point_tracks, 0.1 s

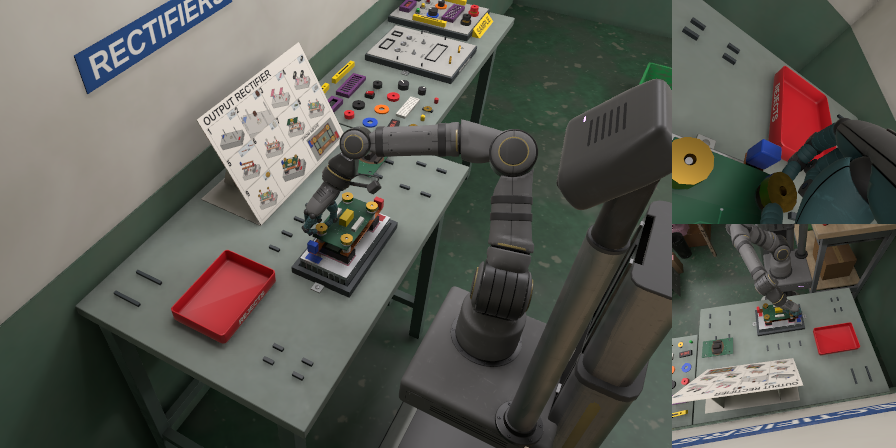R -34 14 1298, 1 70 71, -82 41 -40, 12, tips 14 21 91, 15 55 92, 6 37 58. Base. Camera 1032, 0 -71 -71
0: (318.0, 189.0, 1.213)
1: (325.5, 226.2, 1.304)
2: (313.6, 232.1, 1.292)
3: (0.014, 0.021, 0.091)
4: (0.015, 0.055, 0.092)
5: (0.006, 0.037, 0.058)
base: (0.000, 0.000, 0.000)

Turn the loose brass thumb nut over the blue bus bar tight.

0: (318.6, 188.1, 1.213)
1: (324.4, 228.5, 1.297)
2: (315.4, 228.4, 1.298)
3: (0.015, 0.029, 0.088)
4: (0.016, 0.046, 0.087)
5: (0.006, 0.037, 0.056)
